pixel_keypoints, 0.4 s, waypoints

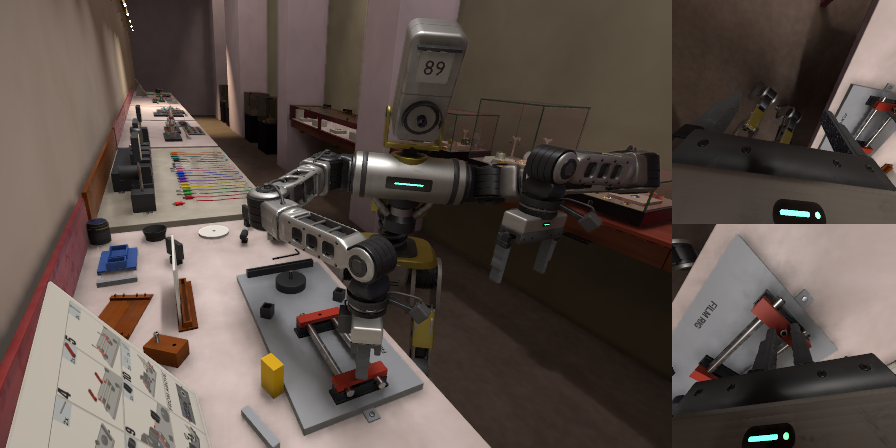R 45 247 626, -4 93 37, -7 37 -93, 19. L 354 90 693, -7 92 38, -91 10 -40, 110. Base. Camera 1354, 7 -92 -38

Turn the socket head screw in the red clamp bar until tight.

R531623497519697496530721503 L698482500 B500500500
